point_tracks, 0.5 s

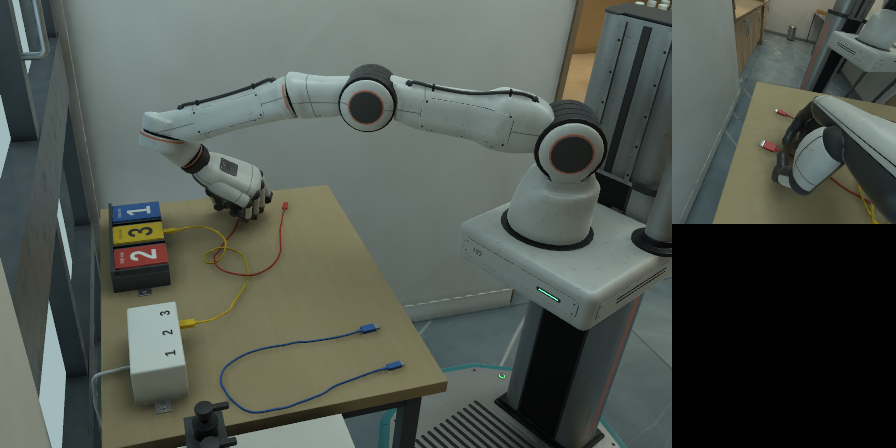R -218 -31 1507, -6 61 79, 100 5 4, 3, tips 24 49 155, 25 85 157, 9 62 105, -14 57 94, -30 55 84. Base. Camera 773, 4 -85 -52
0: (236.8, 174.3, 1.412)
1: (234.7, 209.1, 1.506)
2: (244.9, 209.7, 1.507)
3: (0.024, 0.049, 0.155)
4: (0.025, 0.085, 0.157)
5: (0.009, 0.062, 0.105)
6: (-0.014, 0.057, 0.094)
7: (-0.030, 0.055, 0.084)
base: (0.000, 0.000, 0.000)

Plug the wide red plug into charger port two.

0: (237.1, 178.5, 1.419)
1: (235.5, 212.9, 1.513)
2: (244.2, 213.3, 1.514)
3: (0.024, 0.053, 0.154)
4: (0.026, 0.080, 0.156)
6: (-0.014, 0.057, 0.093)
7: (-0.031, 0.056, 0.084)
